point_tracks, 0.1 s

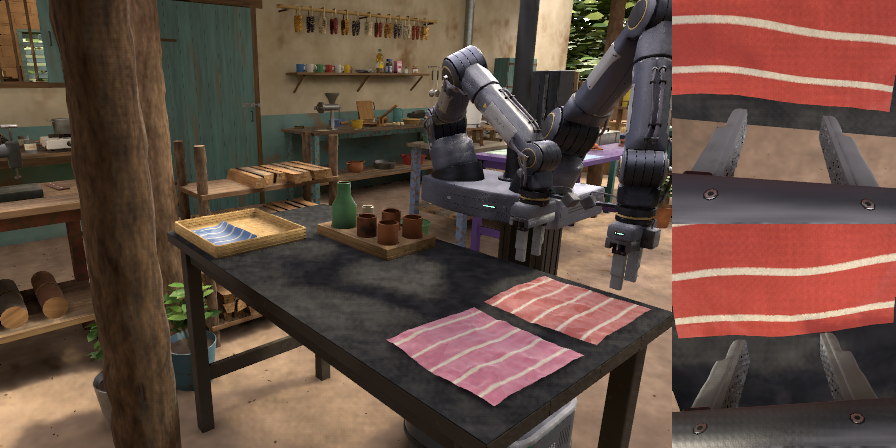R 447 67 1140, 0 96 28, -79 17 -59, 54. L 576 111 983, 1 96 28, 79 -17 59, 55. Base. Camera 480, -1 -96 -27
0: (533.2, 201.6, 1.106)
1: (536.2, 248.6, 1.161)
2: (518.4, 255.2, 1.118)
10: (632.5, 220.6, 0.949)
11: (630.9, 273.9, 1.005)
12: (614.2, 282.9, 0.961)
base: (0.000, 0.000, 0.000)

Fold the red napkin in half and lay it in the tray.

0: (531.9, 207.7, 1.112)
1: (534.9, 254.3, 1.167)
2: (517.2, 261.0, 1.123)
10: (630.4, 227.9, 0.954)
11: (628.9, 280.5, 1.009)
12: (612.2, 289.8, 0.965)
